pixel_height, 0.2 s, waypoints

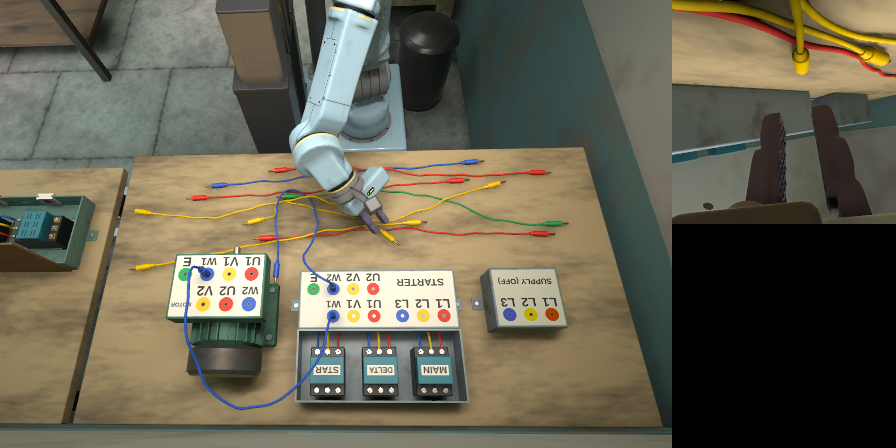R 47 724 308, 54 70 -46, 64 1 77, 17. Base. Camera 779, -4 92 40, 100 4 0

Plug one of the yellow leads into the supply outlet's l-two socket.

R375225052497505497500 B500500500
